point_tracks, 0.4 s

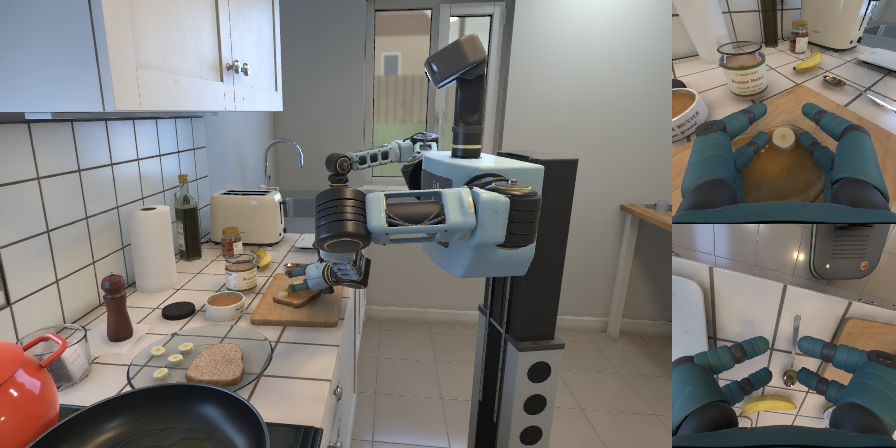R 8 29 1371, 0 97 25, 10 25 -96, 24, tips 19 -20 109, 19 20 109, -19 20 109, -19 -20 109. L -100 142 1146, -66 15 74, 72 -18 67, 35, tips 19 26 131, 19 -25 131, -19 -25 131, -19 25 131. Base. Camera 489, 0 -97 -25
0: (337.6, 195.2, 1.341)
1: (336.8, 230.2, 1.392)
2: (338.3, 233.9, 1.350)
3: (0.019, -0.020, 0.109)
4: (0.019, 0.020, 0.109)
5: (-0.019, 0.020, 0.109)
6: (-0.019, -0.020, 0.109)
10: (326.3, 273.4, 1.058)
11: (305.4, 273.4, 1.165)
12: (289.4, 278.8, 1.128)
13: (0.019, 0.026, 0.131)
14: (0.019, -0.025, 0.131)
15: (-0.019, -0.025, 0.131)
16: (-0.019, 0.025, 0.131)
base: (0.000, 0.000, 0.000)

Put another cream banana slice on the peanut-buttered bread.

5: (-0.019, 0.021, 0.109)
10: (320.9, 268.7, 1.039)
11: (299.2, 269.1, 1.145)
12: (282.9, 274.7, 1.107)
14: (0.019, -0.026, 0.132)
15: (-0.019, -0.026, 0.131)
16: (-0.019, 0.026, 0.131)
